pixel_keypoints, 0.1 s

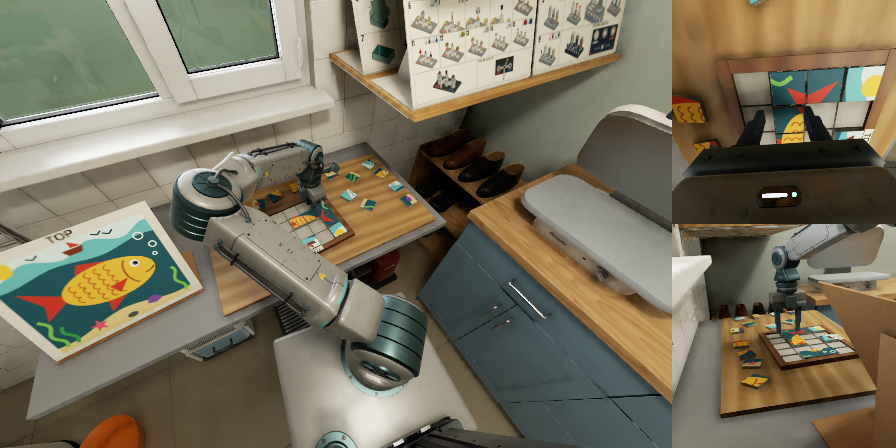R -80 -59 860, 0 61 79, 54 66 -51, 55. Camera 1538, 0 -61 -79

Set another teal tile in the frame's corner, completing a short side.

R484420527480449522492467526
